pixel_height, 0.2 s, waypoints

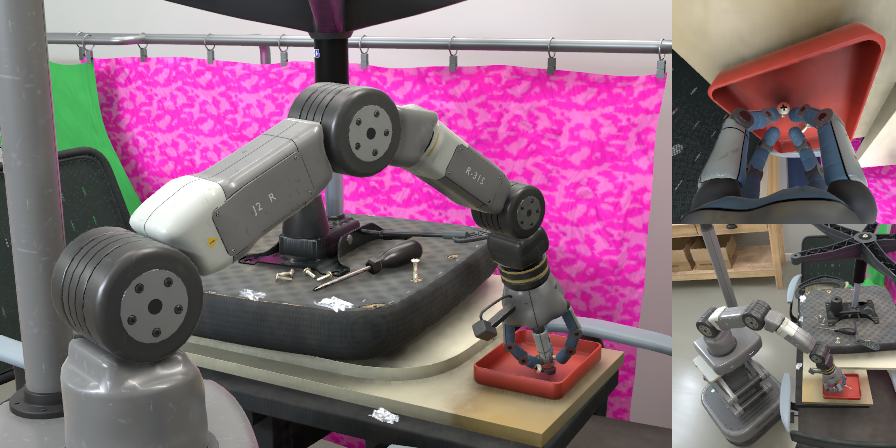R 260 487 1223, 28 93 24, 8 -27 96, 20, tips 0 -16 123, 16 0 123, 0 17 123, -16 0 123. Camera 533, -1 24 97, 100 2 0

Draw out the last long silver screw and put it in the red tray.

R535338069500500502518t500491500i508500500m500509499r491500500
